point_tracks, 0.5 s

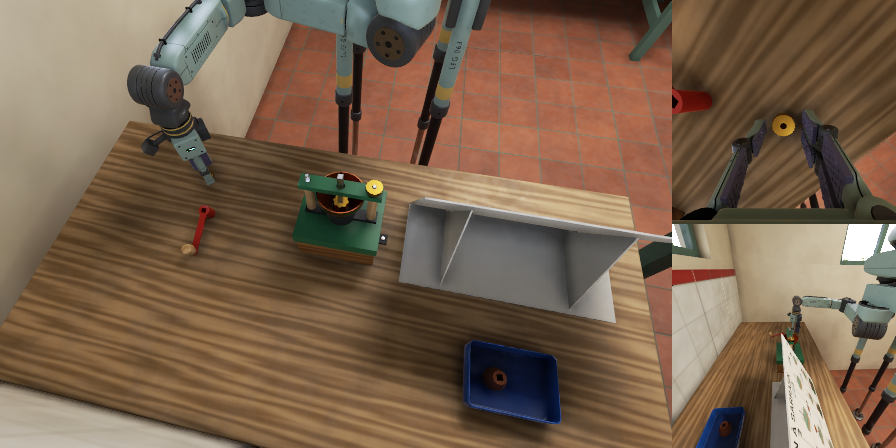R -311 -129 860, 2 46 89, -48 -77 41, 45. Base. Camera 725, -2 -46 -89
0: (183.6, 134.5, 0.753)
1: (208.1, 178.6, 0.846)
2: (199.1, 159.1, 0.873)
base: (0.000, 0.000, 0.000)

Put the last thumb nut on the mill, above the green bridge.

0: (185.3, 137.6, 0.762)
1: (209.4, 181.0, 0.855)
2: (200.5, 161.6, 0.882)
